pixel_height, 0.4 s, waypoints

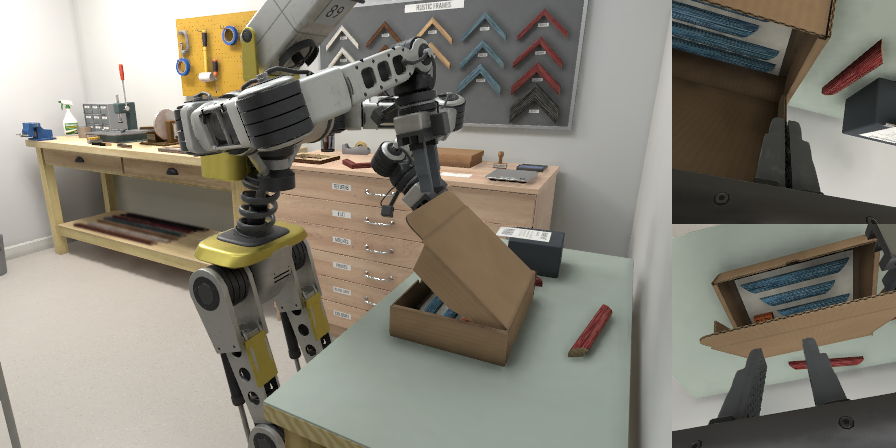R 163 167 802, 20 97 -11, 51 -1 86, 34. L 253 287 930, 68 62 -40, 49 2 87, 2. Base. Camera 417, 0 29 96, 100 1 0

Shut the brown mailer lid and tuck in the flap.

R427196220501500501500 L459226129500500500503 B501500500
